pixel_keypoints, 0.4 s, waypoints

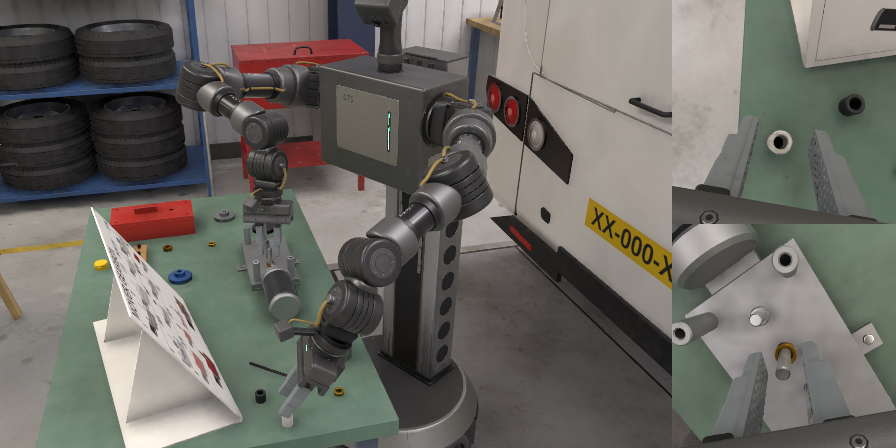R -159 63 1518, -1 96 29, -99 -4 11, 27. L -82 293 1069, -52 78 35, -7 -45 89, 39. Base. Camera 1633, -1 -90 -45

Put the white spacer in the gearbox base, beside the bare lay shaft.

R415421490 L488698510451768493451780525 B500500500
